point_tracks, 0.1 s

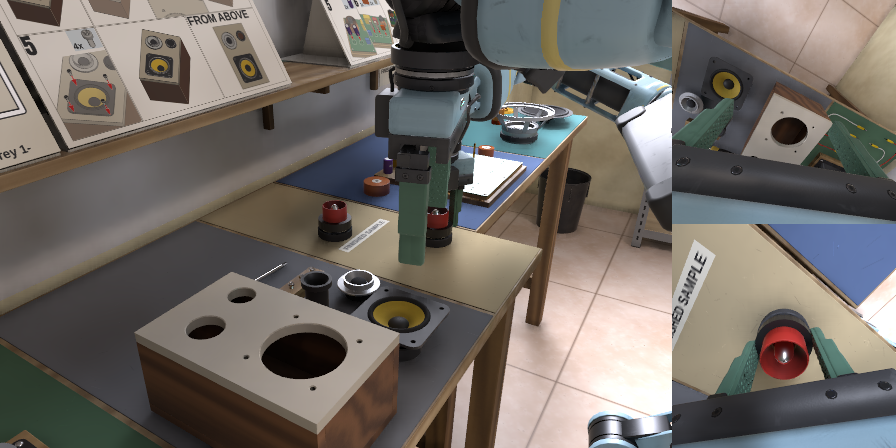R 177 -4 997, 2 90 43, 96 -14 24, 60. L 81 -4 503, 2 90 43, -32 42 -85, 110. Base. Camera 1250, -2 -90 -43
0: (438.3, 156.7, 0.945)
1: (413.5, 223.6, 0.988)
2: (454.3, 217.6, 1.007)
10: (432.3, 84.1, 0.451)
11: (409.7, 251.2, 0.448)
12: (436.5, 191.8, 0.559)
base: (0.000, 0.000, 0.000)

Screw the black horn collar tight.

0: (438.4, 161.8, 0.949)
1: (414.6, 223.8, 1.007)
2: (454.1, 226.5, 0.994)
10: (431.2, 84.3, 0.452)
11: (408.7, 251.3, 0.448)
12: (435.6, 191.9, 0.559)
